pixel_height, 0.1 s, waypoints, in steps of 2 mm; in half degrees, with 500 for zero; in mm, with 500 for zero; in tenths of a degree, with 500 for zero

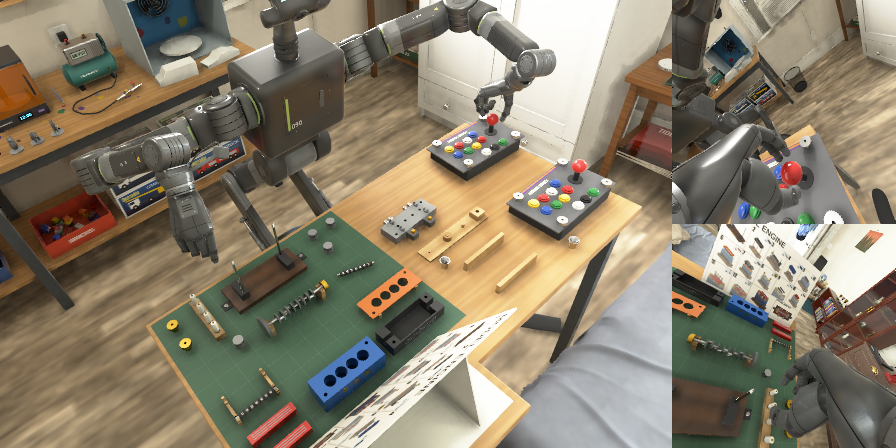R -339 741 696, 0 100 0, 37 0 -93, 19, tips 14 23 124, 15 71 126, 6 43 74, -10 41 66, -22 39 60. L 379 824 1240, 0 100 0, 70 0 -71, 42, tips 16 -18 124, 24 -75 125, 6 -75 126, -10 -41 64, -21 -39 59. Base. Camera 1735, -7 70 71, 99 10 0

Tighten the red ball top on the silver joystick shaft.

R211249496500499500499t500501500i500500501m500500500r500500499l500501499 L493108464500485500499t500500500i500500500m500500500r500500502l500500500 B500501500
